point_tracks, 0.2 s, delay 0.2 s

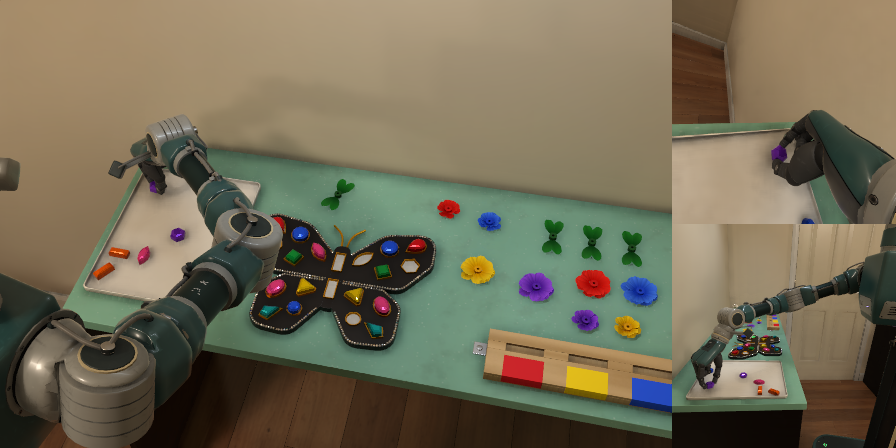R -352 -79 1608, 2 63 78, -61 -60 51, 10, tips 15 29 124, 16 64 125, 7 43 64, -10 41 58, -21 41 52. Base. Camera 1967, -4 -65 -76
0: (141.5, 138.6, 1.515)
1: (158.1, 186.7, 1.601)
2: (150.4, 177.8, 1.616)
3: (0.015, 0.029, 0.124)
4: (0.016, 0.064, 0.125)
5: (0.007, 0.043, 0.064)
6: (-0.010, 0.041, 0.058)
7: (-0.021, 0.041, 0.052)
base: (0.000, 0.000, 0.000)

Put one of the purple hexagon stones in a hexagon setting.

0: (164.2, 140.0, 1.475)
1: (179.2, 187.1, 1.565)
2: (171.8, 182.4, 1.573)
3: (0.016, 0.040, 0.121)
4: (0.017, 0.053, 0.122)
5: (0.007, 0.044, 0.063)
6: (-0.011, 0.042, 0.057)
